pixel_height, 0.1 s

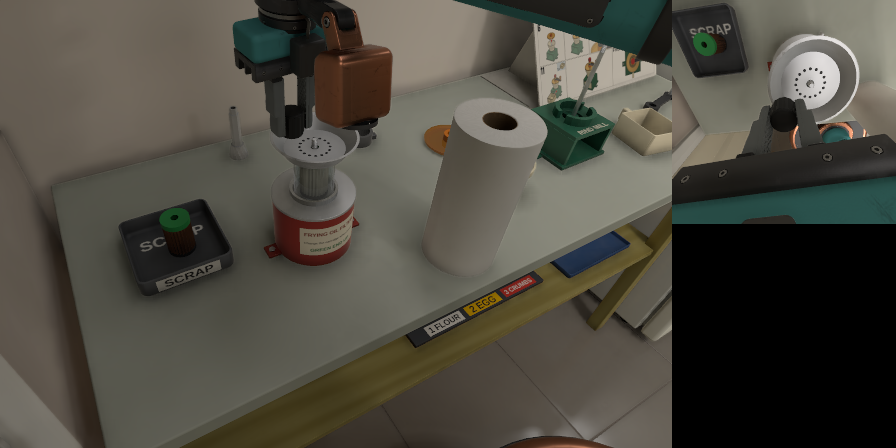R -40 307 491, -1 100 0, 81 0 58, 28. Camera 541, 3 70 71, 100 -5 0

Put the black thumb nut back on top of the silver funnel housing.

R313114225501491500472
